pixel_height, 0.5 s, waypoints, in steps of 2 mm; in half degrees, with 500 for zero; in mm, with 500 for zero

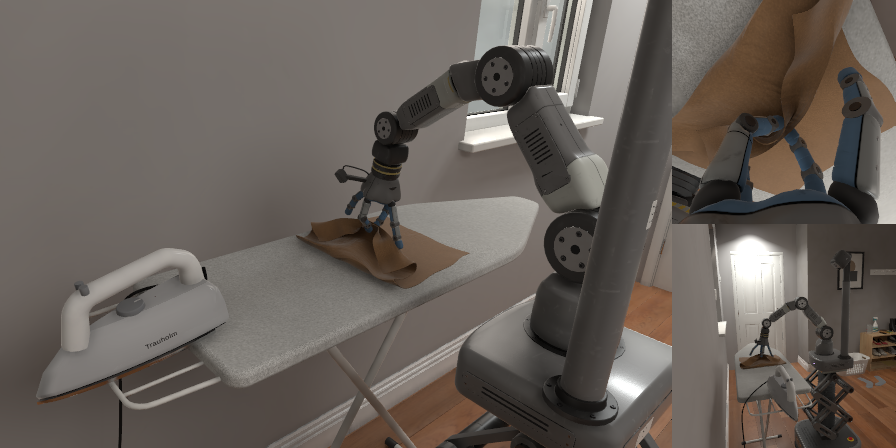R 94 422 1076, -13 98 15, 73 0 68, 1, tips 0 -8 121, 75 0 122, 0 6 120, -81 0 120. Camera 1361, 1 36 93, 100 -4 0

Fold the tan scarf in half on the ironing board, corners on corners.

R392226461495500494499t500508495i501500500m500488492r496500497
